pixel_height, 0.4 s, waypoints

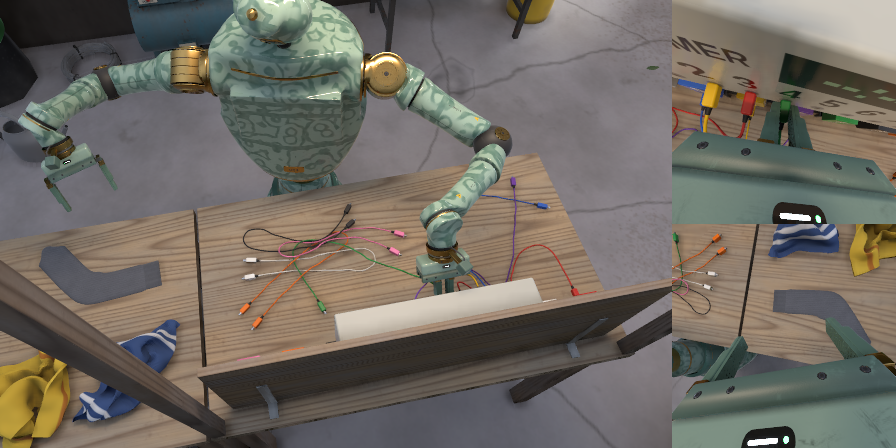R -635 1056 683, 27 86 -43, -85 0 -53, 110. L 242 1105 417, 12 82 -57, -98 0 -21, 13. Base. Camera 1320, -1 87 49, 100 1 0

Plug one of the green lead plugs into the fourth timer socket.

R090194264 L443299215500500500515 B500500500
